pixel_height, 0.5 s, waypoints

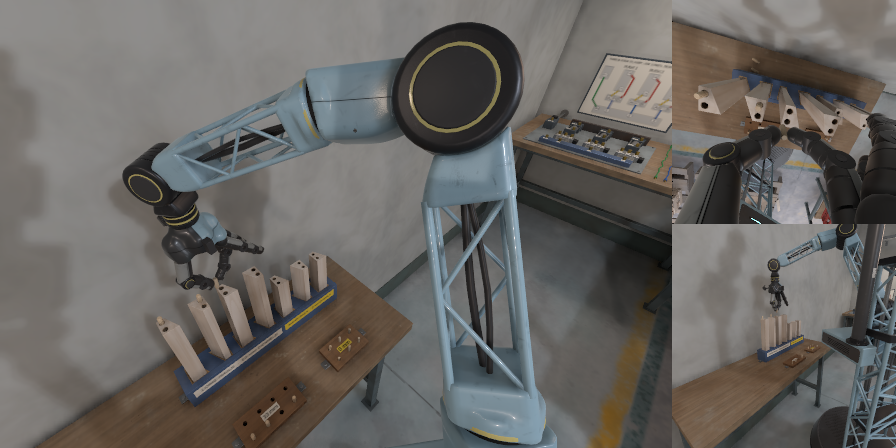R -280 541 463, 5 100 5, 58 -7 81, 6, tips 0 -16 176, 30 112 167, 0 14 178, -30 116 164. Base. Camera 908, 0 64 77, 100 0 0

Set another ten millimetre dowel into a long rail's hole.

R214272359501502500494t500503500i500500500m500496499r500500500 B500500500
